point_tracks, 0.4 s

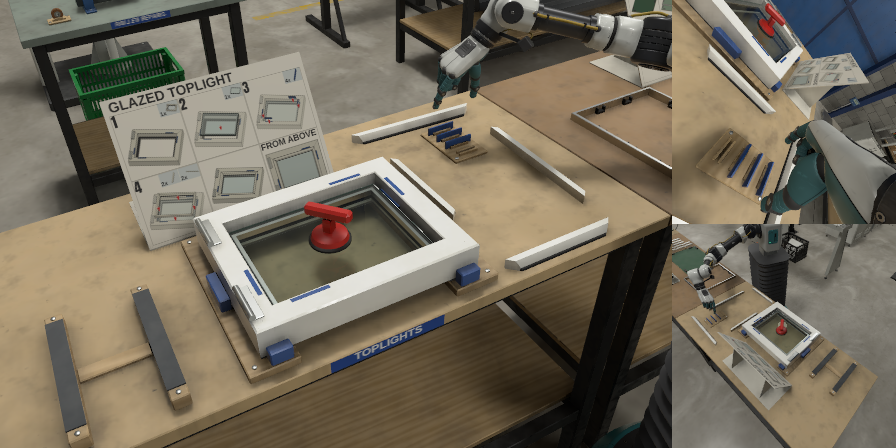R 272 -288 1486, -3 67 74, -89 31 -32, 59, tips 16 -4 124, 15 97 126, 6 44 74, -10 40 66, -22 39 59. Base. Camera 1697, -6 -79 -61
0: (463.0, 51.8, 1.397)
1: (468.1, 93.0, 1.499)
2: (439.3, 101.6, 1.473)
3: (0.016, -0.004, 0.124)
4: (0.015, 0.097, 0.126)
5: (0.006, 0.044, 0.074)
6: (-0.010, 0.040, 0.066)
7: (-0.022, 0.039, 0.059)
base: (0.000, 0.000, 0.000)

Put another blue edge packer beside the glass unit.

0: (461.0, 65.2, 1.415)
1: (465.9, 105.1, 1.516)
2: (438.0, 113.7, 1.491)
3: (0.015, 0.000, 0.125)
4: (0.015, 0.095, 0.126)
7: (-0.021, 0.039, 0.059)
